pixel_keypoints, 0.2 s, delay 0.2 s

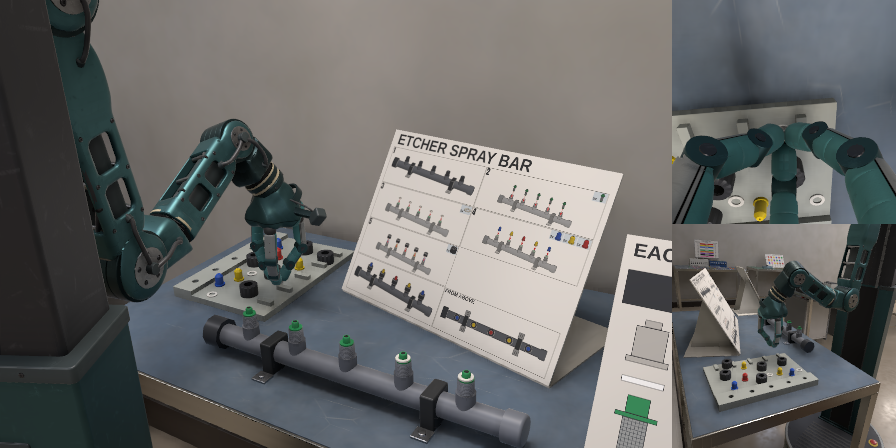R -99 83 1140, 1 94 35, -92 15 -37, 3, tips 0 -9 153, 8 5 154, -9 5 153. Base. Camera 556, -6 -93 -37

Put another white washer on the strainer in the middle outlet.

R454469420462576422452577427t500505497i491495495m509495495 B500500500
